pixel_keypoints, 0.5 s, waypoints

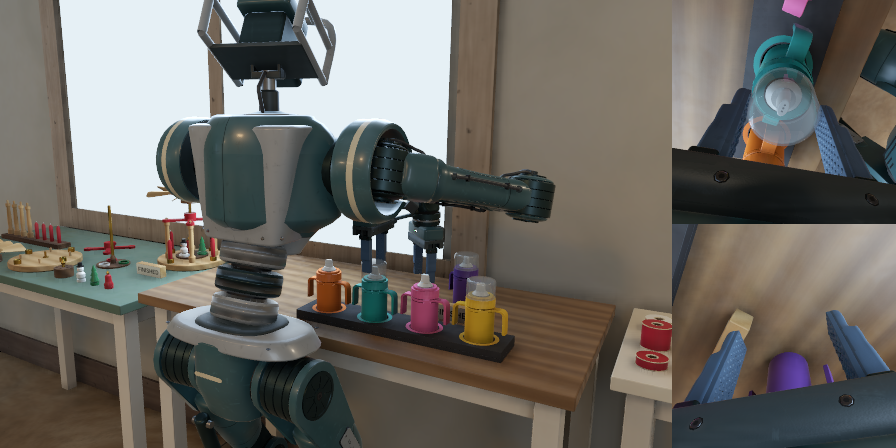R 213 119 1413, 0 98 20, -23 -19 95, 70. L 84 88 1291, 2 98 20, -52 18 -84, 55. Base. Camera 483, 0 -98 -19

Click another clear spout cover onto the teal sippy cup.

R588500500 L537490503530575506544564500 B500500500
